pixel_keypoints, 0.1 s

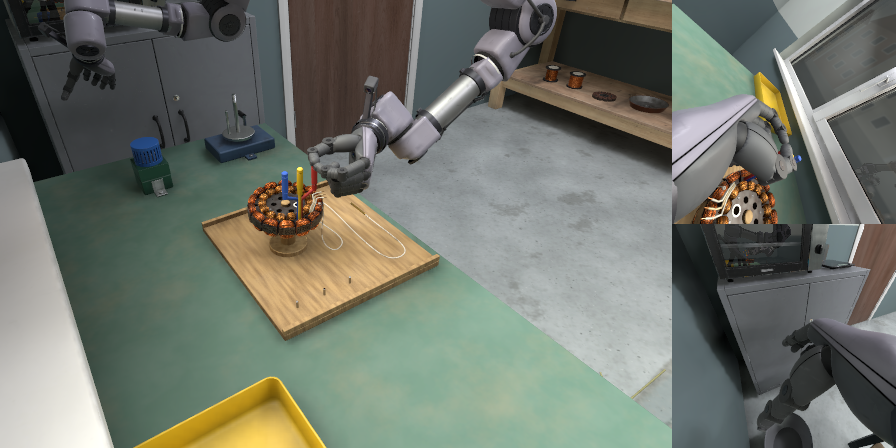R -634 -338 1178, -57 63 53, 10 -58 81, 96, tips 15 -12 123, 26 105 124, 5 106 125, -16 106 122, -40 102 103. L -38 -84 728, -90 26 -35, -43 -66 61, 0, tips 20 -39 108, 22 -55 109, 5 -44 74, -11 -40 66, -27 -38 60. Base. Camera 556, 0 -81 -58

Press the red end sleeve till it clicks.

R259234500231306501256282500i500500500m500500500r500500500 L540387500469405502476418498t490504501i500500500m500500500r500500500l500500500 B500500500
